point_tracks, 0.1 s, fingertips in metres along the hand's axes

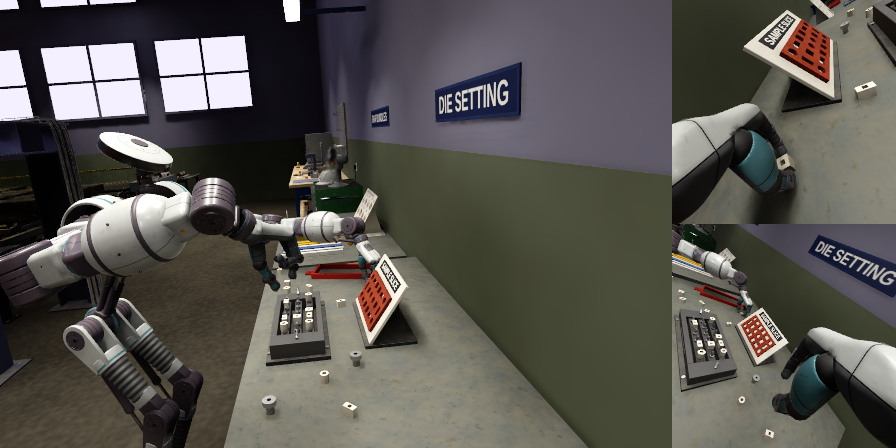R -119 121 948, 22 91 35, 68 -40 62, 16, tips 21 33 153, 23 84 155, 9 54 93. L 147 240 1728, 9 98 18, -60 -9 79, 15, tips 21 -33 153, 23 -82 155, 9 -54 93. Base. Camera 1497, -8 -97 -22
0: (268.1, 228.3, 0.906)
1: (276.4, 280.1, 0.937)
2: (288.3, 272.6, 0.959)
3 thumb: (0.021, 0.033, 0.153)
4 index: (0.023, 0.084, 0.155)
5 middle: (0.009, 0.054, 0.093)
10: (368.4, 253.1, 1.706)
11: (367.9, 280.3, 1.742)
12: (373.5, 281.9, 1.714)
13 thumb: (0.021, -0.033, 0.153)
14 index: (0.023, -0.082, 0.155)
15 middle: (0.009, -0.054, 0.093)
base: (0.000, 0.000, 0.000)

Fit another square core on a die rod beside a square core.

4 index: (0.023, 0.084, 0.154)
5 middle: (0.008, 0.054, 0.093)
10: (368.3, 253.2, 1.707)
11: (368.3, 280.5, 1.741)
12: (373.1, 281.9, 1.717)
13 thumb: (0.021, -0.036, 0.153)
14 index: (0.024, -0.077, 0.155)
